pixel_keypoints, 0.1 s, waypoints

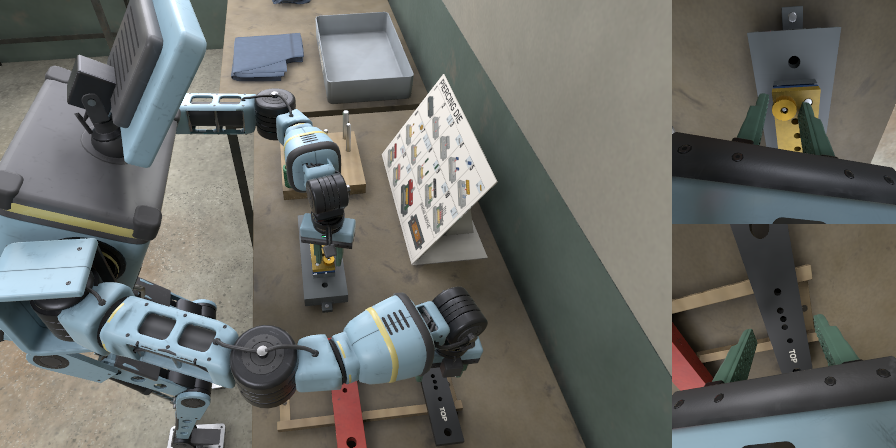R 197 285 909, 1 67 75, 99 -9 6, 66. L -16 79 1081, 1 67 75, -99 -12 12, 35. Base. Camera 1757, -1 -67 -75

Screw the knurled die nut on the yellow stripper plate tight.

R611674500579722500622715500 L491498500480555491504545508 B500500500
